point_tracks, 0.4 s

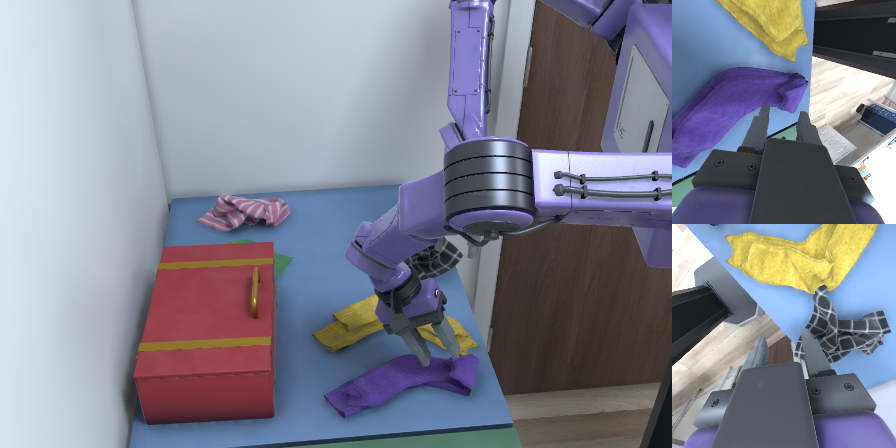R 213 38 1292, 2 82 58, -92 -21 33, 48. L 162 201 1147, 50 78 39, 84 -30 -46, 40. Base. Camera 890, -2 -82 -57
0: (460.4, 187.1, 1.223)
1: (474.0, 248.4, 1.280)
2: (436.5, 240.1, 1.303)
10: (402.9, 294.3, 1.101)
11: (455.3, 346.1, 1.134)
12: (420.8, 354.6, 1.161)
base: (0.000, 0.000, 0.000)

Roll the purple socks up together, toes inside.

0: (460.3, 187.0, 1.223)
1: (474.0, 248.3, 1.280)
2: (436.5, 240.0, 1.303)
10: (443.1, 289.7, 1.077)
11: (475.8, 349.8, 1.128)
12: (430.9, 349.3, 1.150)
